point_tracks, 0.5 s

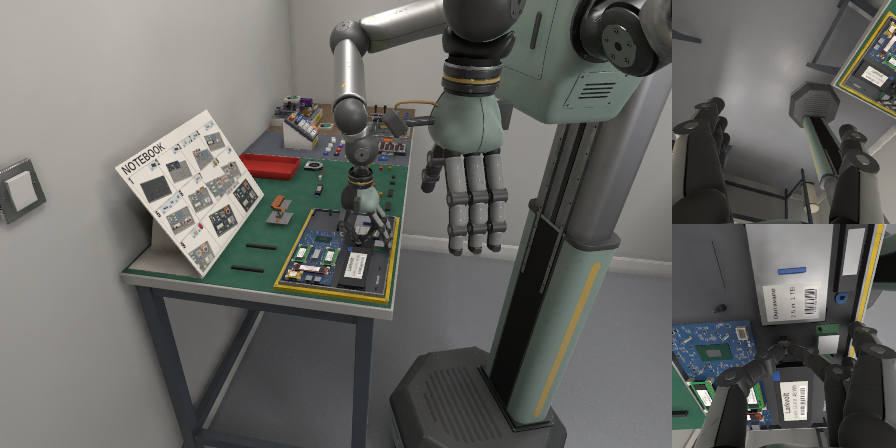R 57 31 1073, 0 86 52, 98 10 -16, 2, tips 0 -8 144, 23 78 145, 0 12 146, -23 78 145. L 143 -20 535, 0 86 52, -17 -51 84, 126, tips 0 76 145, 23 -74 147, 0 -74 147, -23 -74 147. Base. Camera 620, 0 -85 -52
0: (359.0, 193.0, 1.011)
1: (353.2, 234.9, 1.075)
2: (362.0, 235.8, 1.071)
3: (0.000, -0.008, 0.144)
4: (0.023, 0.078, 0.145)
5: (0.000, 0.012, 0.146)
6: (-0.023, 0.078, 0.145)
10: (464.0, 112.6, 0.472)
11: (427.9, 182.0, 0.596)
12: (474.8, 238.3, 0.473)
13: (0.000, 0.076, 0.145)
14: (0.023, -0.074, 0.147)
15: (0.000, -0.074, 0.147)
16: (-0.023, -0.074, 0.147)
base: (0.000, 0.000, 0.000)

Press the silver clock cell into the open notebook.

0: (358.7, 197.5, 1.018)
1: (353.5, 238.8, 1.082)
2: (361.3, 239.7, 1.079)
3: (0.000, -0.002, 0.141)
5: (0.000, -0.001, 0.141)
10: (463.4, 112.9, 0.472)
11: (427.6, 182.2, 0.596)
12: (474.3, 238.5, 0.473)
